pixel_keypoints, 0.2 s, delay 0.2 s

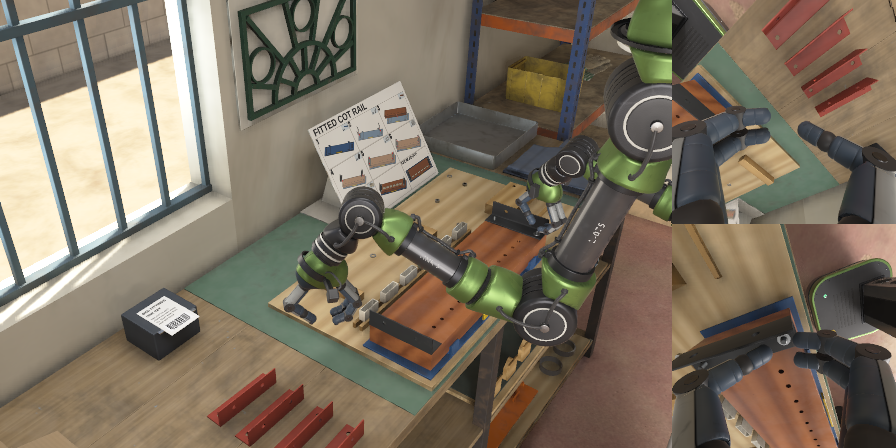R 493 9 1722, 2 84 54, 60 42 -68, 20, tips 0 -20 130, 12 17 131, -12 17 130. L -22 177 1284, 2 84 54, -98 11 -13, 26, tips 0 22 129, 12 -21 130, -12 -21 130. Base. Camera 1033, -2 -84 -54

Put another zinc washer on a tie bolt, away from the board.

R707432496695493495705501497t500502500i500500500m500500499 L485564500474646500501641500t500500500i500500500m500500500 B500500500
